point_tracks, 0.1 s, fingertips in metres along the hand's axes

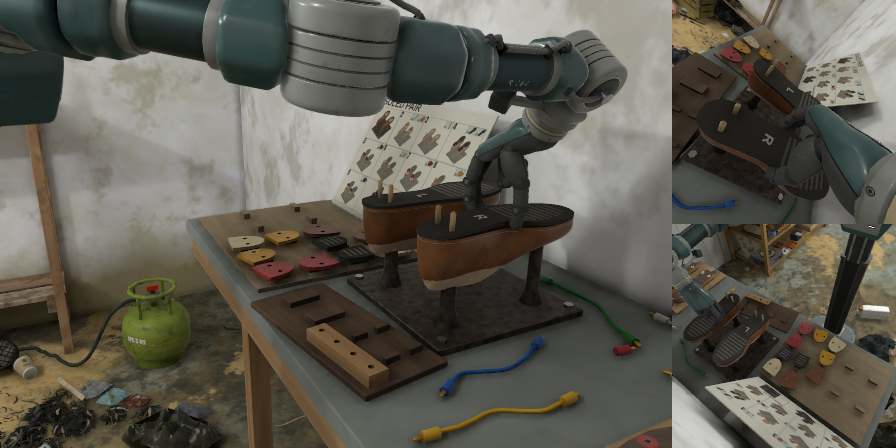R 223 -18 804, 0 95 32, -45 -28 85, 66, tips 16 7 124, 24 86 125, 6 90 125, -10 43 58, -22 41 52. Base. Camera 1226, 0 -95 -32
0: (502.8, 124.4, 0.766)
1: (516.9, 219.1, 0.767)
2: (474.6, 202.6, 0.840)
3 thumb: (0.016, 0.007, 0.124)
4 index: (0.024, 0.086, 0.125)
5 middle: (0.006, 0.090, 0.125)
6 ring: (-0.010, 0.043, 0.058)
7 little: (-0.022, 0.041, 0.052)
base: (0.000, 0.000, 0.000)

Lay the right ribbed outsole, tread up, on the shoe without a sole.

0: (502.0, 126.6, 0.767)
1: (512.6, 219.5, 0.774)
2: (478.1, 205.9, 0.835)
3 thumb: (0.017, 0.014, 0.124)
4 index: (0.023, 0.083, 0.125)
5 middle: (0.006, 0.087, 0.125)
7 little: (-0.021, 0.041, 0.052)
